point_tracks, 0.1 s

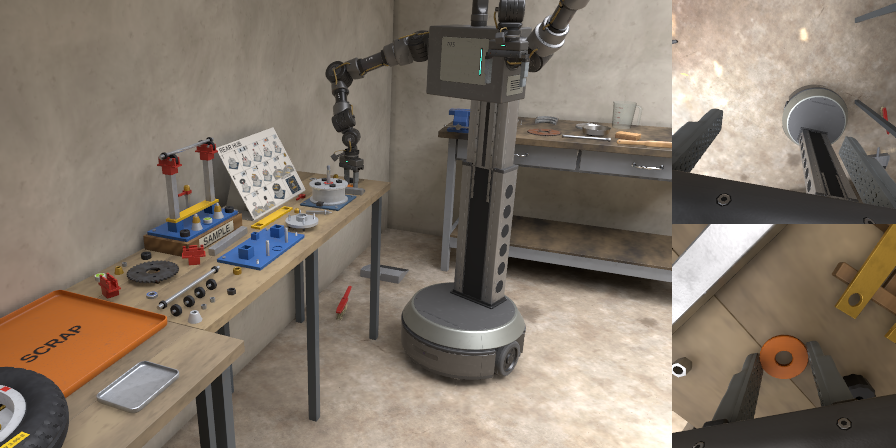R 67 -176 2672, 1 94 35, -66 -26 70, 43. L 522 -441 1872, 0 94 35, -69 -25 68, 110. Base. Camera 785, 0 -94 -35
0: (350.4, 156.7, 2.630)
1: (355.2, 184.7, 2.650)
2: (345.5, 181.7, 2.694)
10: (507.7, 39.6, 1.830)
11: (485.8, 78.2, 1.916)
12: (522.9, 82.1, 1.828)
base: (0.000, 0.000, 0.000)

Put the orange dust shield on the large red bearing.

0: (350.4, 152.2, 2.623)
1: (354.4, 180.1, 2.646)
2: (346.2, 177.6, 2.684)
